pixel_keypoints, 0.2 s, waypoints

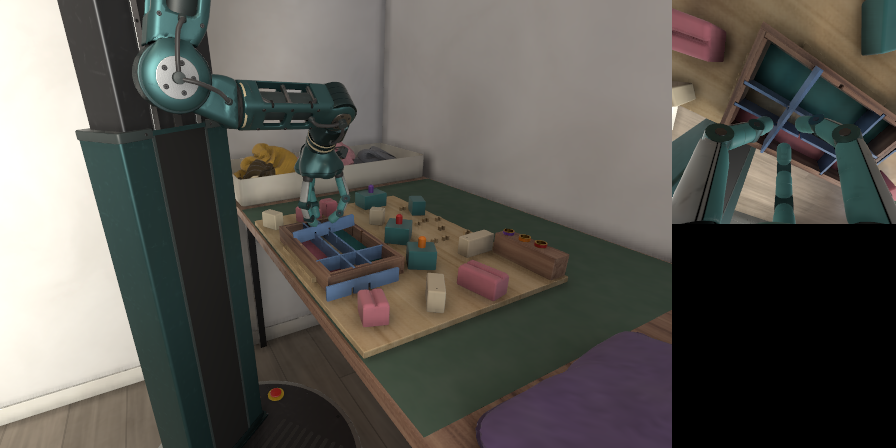R -33 -17 811, 1 92 40, 46 34 -82, 32, tips 0 -24 153, 21 12 152, -21 12 152. Base. Camera 374, -2 -93 -37

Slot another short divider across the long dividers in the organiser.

R486401513483476512493488512t500500500i501501500m500500500 B500500500
